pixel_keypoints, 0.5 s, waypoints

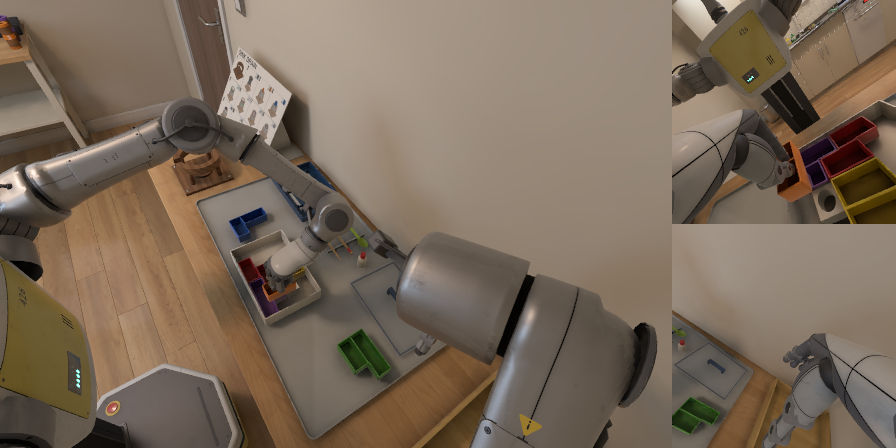R 159 130 446, -6 65 76, 84 -38 39, 104, tips 9 -10 133, 25 112 135, 7 113 135, -11 113 131. L -137 148 789, -19 71 68, 78 -30 54, 0, tips 18 -44 134, 18 -56 135, 7 -49 67, -12 -47 60. Base. Camera 802, 6 -65 -76

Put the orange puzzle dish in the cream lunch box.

R650570499 L409474616412521604405525605t505461478i508538475m500500500r500501500 B500500500
